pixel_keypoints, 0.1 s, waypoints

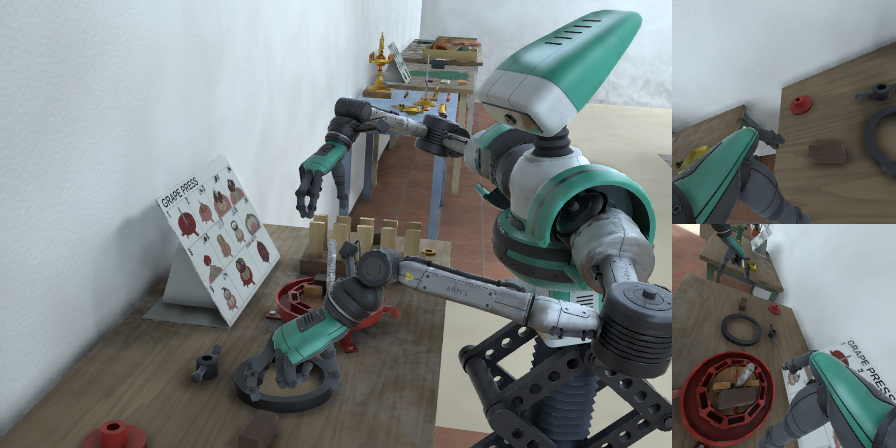R -22 -35 1563, 1 97 24, -69 18 -70, 95, tips 15 -9 124, 24 101 126, 6 103 125, -10 40 66, -22 39 59. L -58 231 1060, -6 90 42, 98 -3 21, 96, tips 15 11 123, 24 -105 125, 7 -105 125, -10 -41 66, -21 -39 60. Base. Camera 697, 4 -95 -32

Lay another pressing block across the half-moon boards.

R484373596494440604470458595t500499500i500502500m500500500r500500500l500500500 L443660558452735582407786521t500500500i500500500m500500500r500500500l500500500 B500500500
